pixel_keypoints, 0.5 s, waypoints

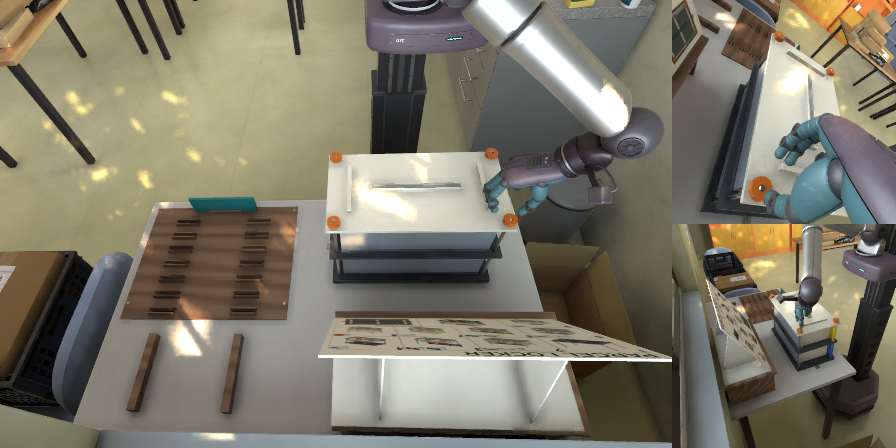R 342 -33 773, 6 57 82, -94 -24 23, 35, tips 15 21 124, 23 71 125, 6 72 126, -10 40 66, -21 39 60. Base. Camera 917, -6 -57 -82

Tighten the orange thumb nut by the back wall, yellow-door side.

R694433531687495528659488525t500500500i500500500m500501500r500500500l500501499 B500500500
